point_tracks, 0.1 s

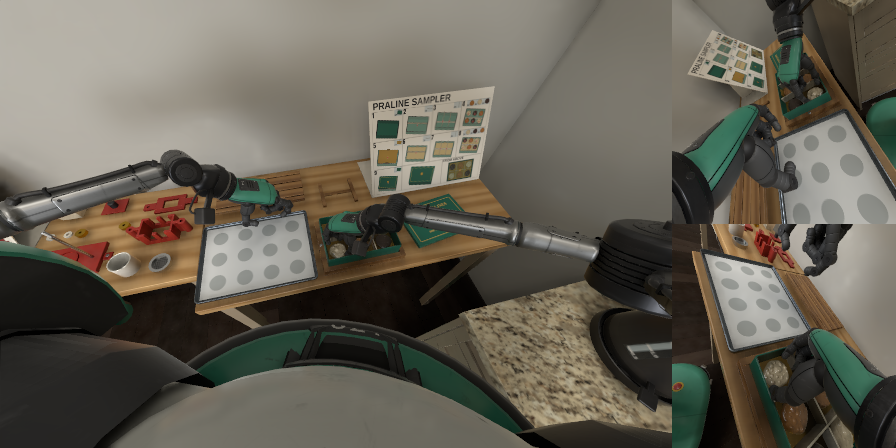R 5 63 622, -10 64 76, -83 -48 30, 31, tips 15 14 124, 15 77 126, 6 43 70, -10 41 63, -21 39 57. L -164 -8 561, 0 57 82, -92 32 -22, 35, tips 15 -12 111, 15 -81 112, 6 -44 74, -10 -40 66, -21 -39 60. Base. Head 8 56. Camera 610, 0 -56 -83
0: (341.8, 217.0, 0.531)
1: (344.5, 250.4, 0.615)
2: (329.1, 241.1, 0.630)
3: (0.015, 0.014, 0.124)
4: (0.015, 0.077, 0.126)
5: (0.006, 0.043, 0.070)
6: (-0.010, 0.041, 0.063)
7: (-0.021, 0.039, 0.057)
10: (255.4, 185.9, 0.462)
11: (258.5, 223.2, 0.555)
12: (280.3, 216.2, 0.567)
13: (0.015, -0.012, 0.111)
14: (0.015, -0.081, 0.112)
15: (0.006, -0.044, 0.074)
16: (-0.010, -0.040, 0.066)
17: (-0.021, -0.039, 0.060)
base: (0.000, 0.000, 0.000)
head: (0.139, 0.971)

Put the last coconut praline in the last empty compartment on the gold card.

0: (341.9, 217.1, 0.531)
1: (344.9, 250.8, 0.614)
2: (328.8, 240.9, 0.630)
3: (0.015, 0.011, 0.124)
4: (0.015, 0.078, 0.126)
5: (0.006, 0.043, 0.071)
6: (-0.010, 0.041, 0.064)
10: (255.4, 185.9, 0.462)
11: (258.5, 223.2, 0.555)
12: (280.4, 216.2, 0.567)
14: (0.016, -0.082, 0.111)
